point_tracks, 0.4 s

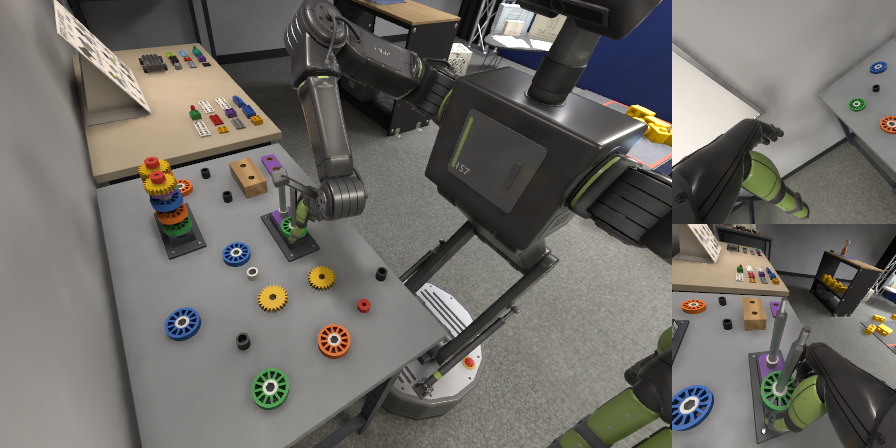R -91 -1 709, -47 62 63, 4 -70 71, 46, tips 15 5 124, 15 88 125, 6 44 72, -9 39 63, -21 38 57. L 202 146 237, -7 70 72, 85 -34 41, 96, tips 15 12 123, 21 -106 124, 4 -106 125, -13 -107 122, -28 -104 102. Base. Camera 565, 7 -70 -71
0: (317.5, 185.7, 0.633)
1: (292.5, 233.3, 0.685)
2: (296.3, 212.7, 0.732)
3: (0.015, 0.005, 0.124)
4: (0.015, 0.088, 0.125)
5: (0.006, 0.044, 0.072)
6: (-0.009, 0.039, 0.063)
7: (-0.021, 0.038, 0.057)
10: (774.1, 353.9, 0.152)
11: (638.9, 376.1, 0.261)
12: (561.8, 468.4, 0.213)
13: (0.015, 0.012, 0.123)
14: (0.021, -0.106, 0.124)
15: (0.004, -0.106, 0.125)
16: (-0.013, -0.107, 0.122)
17: (-0.028, -0.104, 0.102)
base: (0.000, 0.000, 0.000)

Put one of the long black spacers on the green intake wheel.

0: (318.2, 165.0, 0.597)
1: (291.8, 216.8, 0.650)
2: (295.8, 196.5, 0.696)
4: (0.016, 0.088, 0.125)
5: (0.006, 0.044, 0.074)
6: (-0.010, 0.040, 0.066)
7: (-0.021, 0.039, 0.059)
10: (774.3, 353.8, 0.152)
11: (639.2, 376.2, 0.261)
12: (562.3, 468.6, 0.213)
